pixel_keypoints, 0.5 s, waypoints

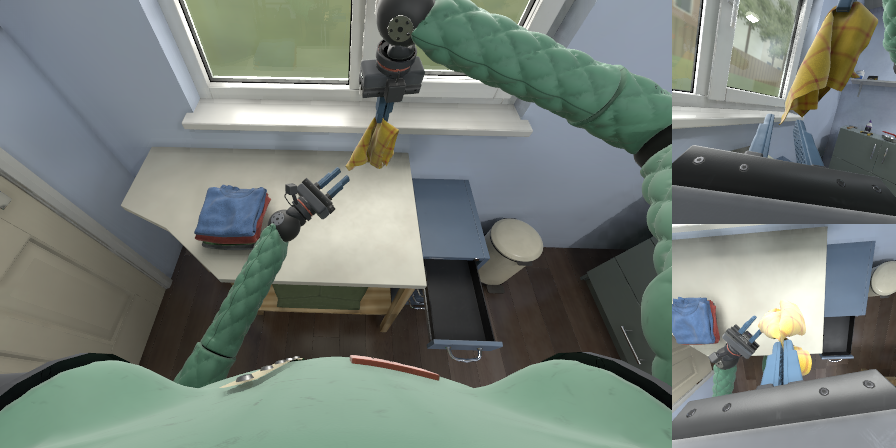R 101 -236 632, -2 41 91, 99 -12 8, 2. L 13 -133 808, 74 -66 10, 64 65 -41, 28. Base. Head 0 57. Camera 1638, 0 -53 -85

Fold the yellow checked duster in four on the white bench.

R556263500539338500552337500 L480453511519423502509407504 B500500500 E500500
